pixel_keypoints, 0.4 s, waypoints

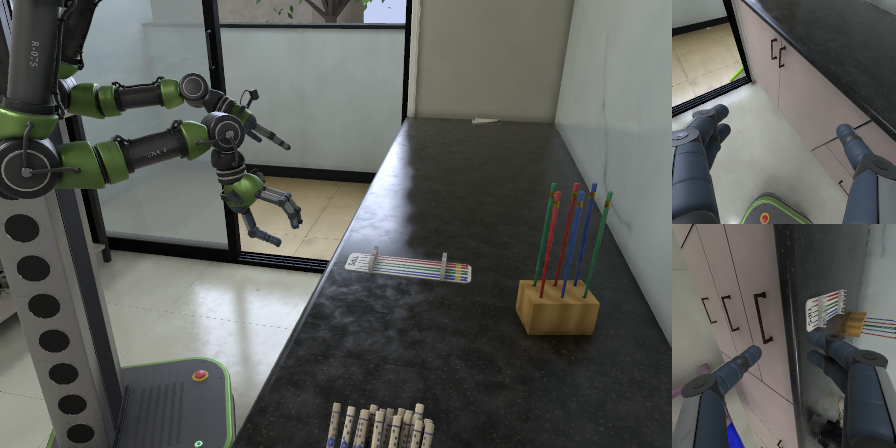R -107 13 1099, 73 68 10, 64 -61 -47, 49, tips 0 -34 145, 12 33 146, -12 33 146. L -175 -229 1448, 62 39 68, 60 32 -73, 119, tips 0 68 146, 12 -67 147, -12 -67 147. Base. Camera 727, -1 -91 -42

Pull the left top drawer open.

R408502530439573531460543529t500500500i500501500m500501500 L406385524451425521424406524t500500500i500500500m500500500 B500500500
